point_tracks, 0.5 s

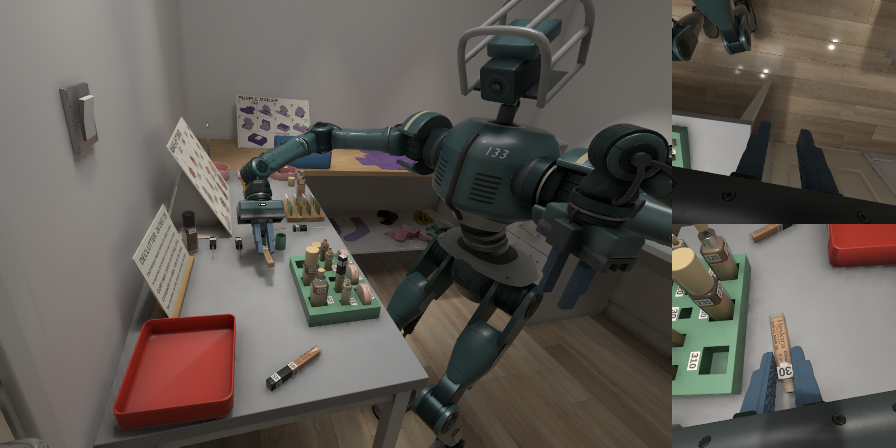R -172 61 832, 18 95 -26, -89 5 -45, 17. L 324 100 499, -11 89 44, 22 45 -87, 28. Base. Camera 1305, 11 -90 -43
0: (258.6, 202.3, 0.863)
1: (271.9, 247.5, 0.840)
2: (257.1, 248.7, 0.824)
10: (592.1, 217.7, 0.447)
11: (569.5, 302.1, 0.478)
12: (543.8, 281.5, 0.520)
base: (0.000, 0.000, 0.000)

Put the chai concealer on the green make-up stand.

0: (270.6, 163.1, 0.773)
1: (285.9, 213.2, 0.804)
2: (278.8, 215.8, 0.776)
10: (592.4, 217.8, 0.447)
11: (569.5, 302.2, 0.478)
12: (543.9, 281.6, 0.520)
